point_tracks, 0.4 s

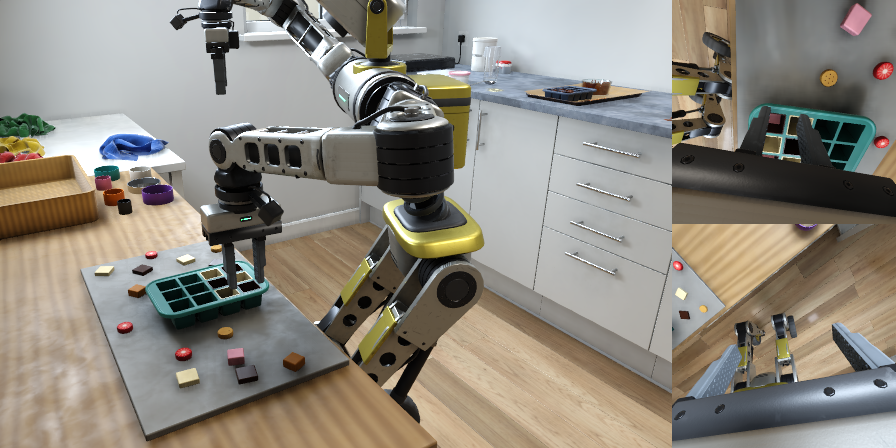R -254 -309 1239, 1 93 38, -16 -37 91, 110. L -141 83 872, 1 92 38, -90 17 -41, 33. Base. Camera 480, -1 -93 -38
0: (215.8, 26.6, 1.194)
1: (219.6, 88.3, 1.180)
2: (221.4, 79.8, 1.299)
10: (239.4, 204.0, 0.826)
11: (228.3, 279.7, 0.861)
12: (260.9, 272.5, 0.882)
base: (0.000, 0.000, 0.000)

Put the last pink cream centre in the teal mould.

0: (215.8, 26.6, 1.193)
1: (219.6, 88.3, 1.180)
2: (221.4, 79.7, 1.298)
10: (231.2, 228.1, 0.753)
11: (218.9, 308.4, 0.791)
12: (255.9, 302.4, 0.806)
